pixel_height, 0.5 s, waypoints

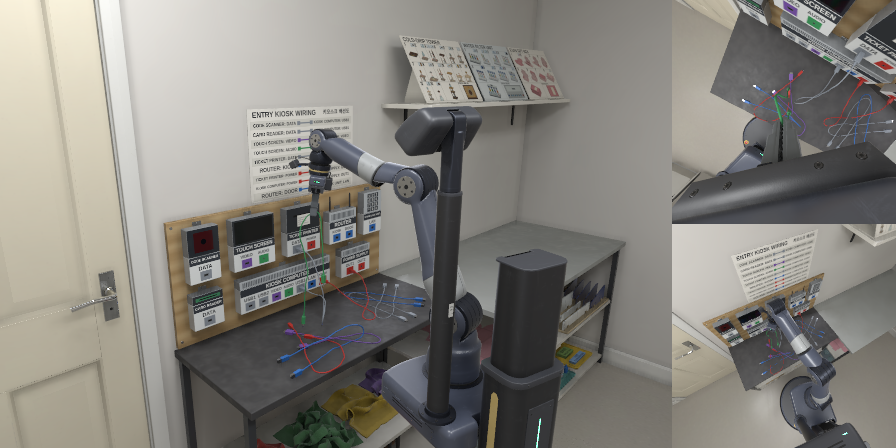R -72 370 1477, -15 99 1, 3 0 100, 2. Base. Camera 820, 0 27 96, 100 0 0

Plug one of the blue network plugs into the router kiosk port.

R306212449500510503498 B500500500
